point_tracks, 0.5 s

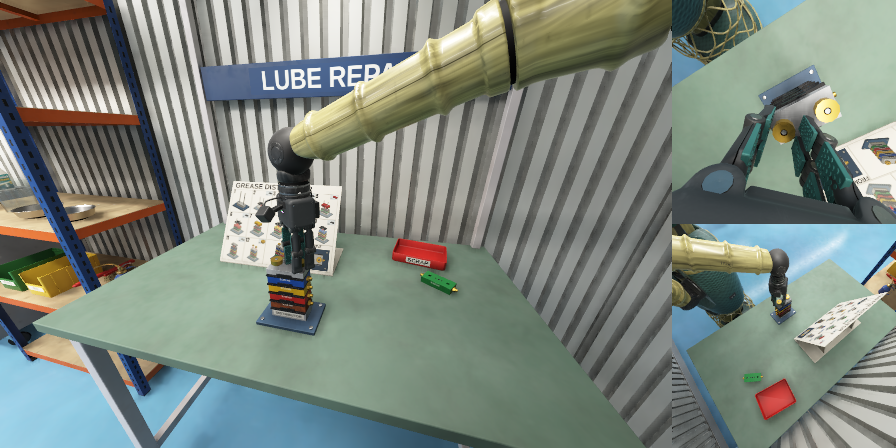R -84 79 507, 0 93 37, -53 -31 79, 34. Base. Camera 435, 0 -93 -38
0: (294.5, 207.0, 0.463)
1: (303.0, 263.1, 0.486)
2: (293.4, 252.7, 0.529)
base: (0.000, 0.000, 0.000)

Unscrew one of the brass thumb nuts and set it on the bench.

0: (294.2, 207.0, 0.462)
1: (295.0, 262.0, 0.490)
2: (300.1, 253.7, 0.523)
